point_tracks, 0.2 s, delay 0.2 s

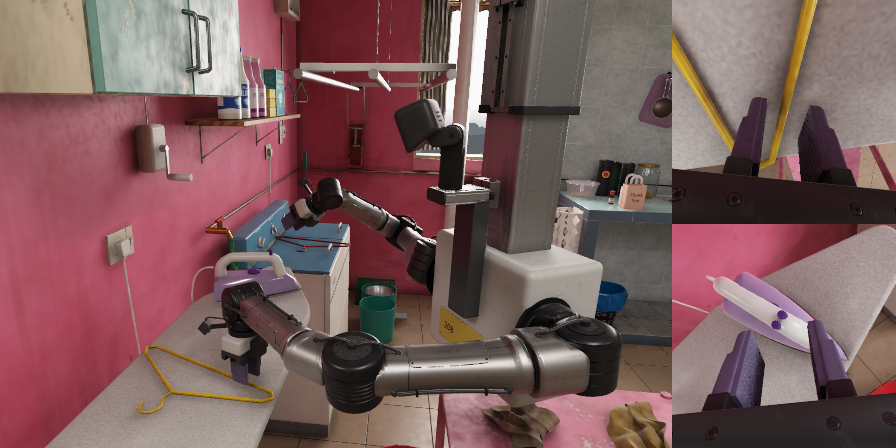R -141 -1 1460, -71 52 48, 58 4 81, 38. L -199 331 1026, -1 97 26, 50 -21 84, 29. Base. Camera 683, 1 -97 -26
0: (316.5, 202.2, 1.402)
1: (284.2, 222.3, 1.436)
2: (296.3, 223.0, 1.483)
10: (243.5, 322.6, 0.995)
11: (252.6, 366.6, 1.046)
12: (238.0, 377.2, 1.006)
base: (0.000, 0.000, 0.000)

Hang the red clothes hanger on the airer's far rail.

0: (316.5, 202.3, 1.402)
1: (284.2, 222.4, 1.436)
2: (296.3, 223.1, 1.483)
10: (243.8, 329.7, 1.000)
11: (252.9, 373.1, 1.051)
12: (238.3, 384.0, 1.010)
